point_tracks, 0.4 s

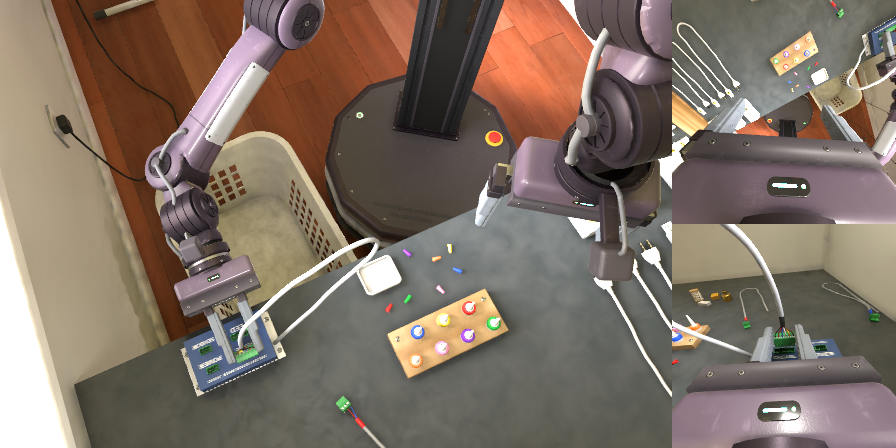R -129 176 817, 40 90 -15, -91 38 -15, 30. L 209 0 583, 1 37 93, -98 -18 8, 110. Camera 1652, 0 -37 -93
0: (211.4, 270.0, 0.835)
1: (259.6, 340.7, 0.820)
2: (226.3, 355.5, 0.813)
10: (591.3, 169.0, 0.471)
11: (478.2, 211.4, 0.588)
12: (608.8, 235.0, 0.578)

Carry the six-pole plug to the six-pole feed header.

0: (212.6, 269.5, 0.836)
1: (251.1, 344.4, 0.819)
2: (237.4, 350.5, 0.816)
10: (591.7, 169.5, 0.471)
11: (478.4, 211.9, 0.588)
12: (609.0, 235.4, 0.578)
